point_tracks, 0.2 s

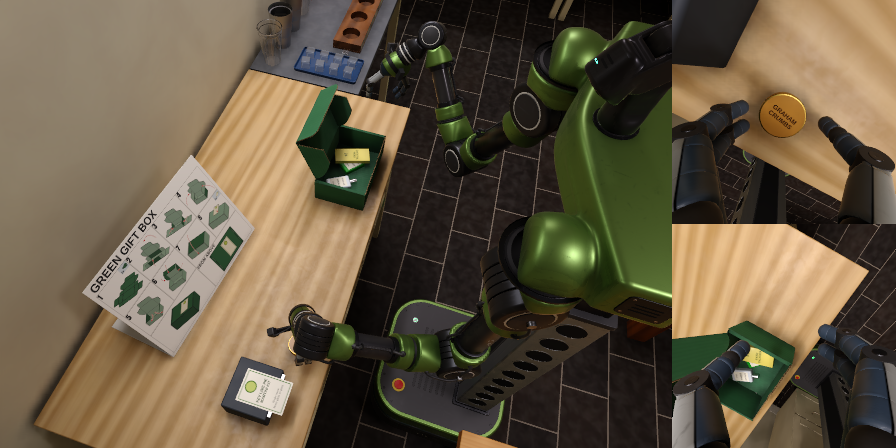R 147 -406 1483, -23 46 86, 94 -12 31, 75, tips 0 -47 146, 12 45 147, -12 46 147. L -93 297 1214, -15 54 83, -21 -84 51, 76, tips 0 47 146, 12 -46 147, -12 -46 146. Base. Camera 2089, 3 -52 -85
0: (395.7, 63.0, 1.379)
1: (368.4, 92.3, 1.468)
2: (396.6, 91.3, 1.497)
3: (0.000, -0.047, 0.146)
4: (0.012, 0.045, 0.147)
5: (-0.012, 0.046, 0.147)
10: (302.4, 322.8, 1.115)
11: (294.9, 322.2, 1.239)
12: (301.5, 358.7, 1.190)
13: (0.000, 0.047, 0.146)
14: (0.012, -0.046, 0.147)
15: (-0.012, -0.046, 0.146)
base: (0.000, 0.000, 0.000)

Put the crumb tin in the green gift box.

0: (395.4, 63.0, 1.380)
1: (368.2, 92.3, 1.468)
2: (396.4, 91.3, 1.498)
3: (0.000, -0.047, 0.145)
5: (-0.012, 0.045, 0.147)
10: (302.9, 325.3, 1.129)
11: (295.3, 324.2, 1.253)
12: (302.0, 361.0, 1.204)
13: (0.000, 0.048, 0.146)
15: (-0.012, -0.047, 0.146)
